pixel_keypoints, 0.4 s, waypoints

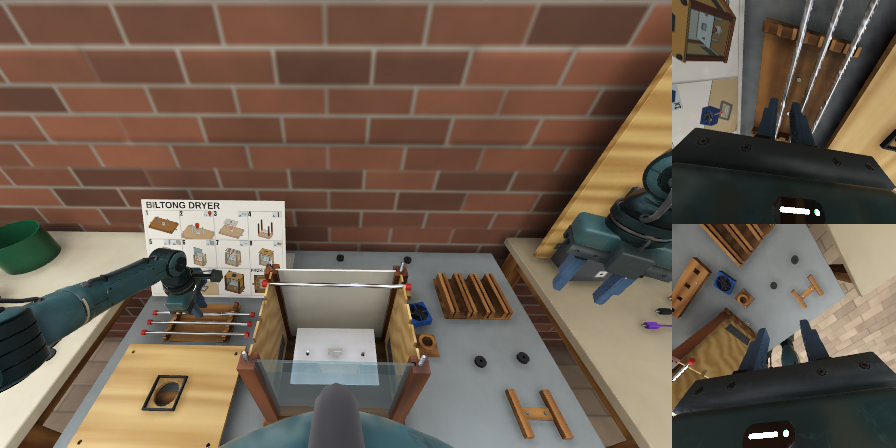R 389 102 425, 0 77 64, 87 31 -37, 44. L -380 239 747, 1 73 69, -2 69 -73, 18. Base. Head 0 40. Camera 710, 0 -77 -64

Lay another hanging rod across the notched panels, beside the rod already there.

R795510500 L351598525365642523370623522 B500500500 E500500
